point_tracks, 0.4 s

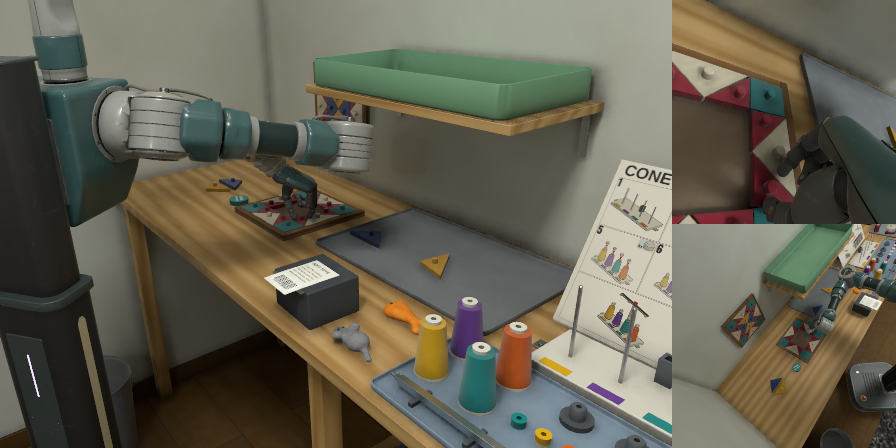R -85 -25 1422, 3 92 39, 99 -8 11, 12, tips 15 27 125, 15 66 126, 7 43 72, -10 40 64, -22 39 58. Base. Camera 558, -3 -92 -39
0: (298.2, 166.9, 1.374)
1: (294.6, 213.6, 1.420)
2: (307.4, 212.5, 1.423)
3: (0.015, 0.027, 0.125)
4: (0.015, 0.066, 0.126)
5: (0.007, 0.043, 0.072)
6: (-0.010, 0.040, 0.064)
7: (-0.022, 0.039, 0.058)
base: (0.000, 0.000, 0.000)

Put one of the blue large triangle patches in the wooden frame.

0: (317.4, 156.1, 1.335)
1: (313.0, 204.4, 1.381)
2: (326.1, 203.5, 1.384)
3: (0.015, 0.028, 0.125)
4: (0.015, 0.065, 0.126)
5: (0.007, 0.044, 0.075)
6: (-0.010, 0.040, 0.066)
7: (-0.022, 0.039, 0.059)
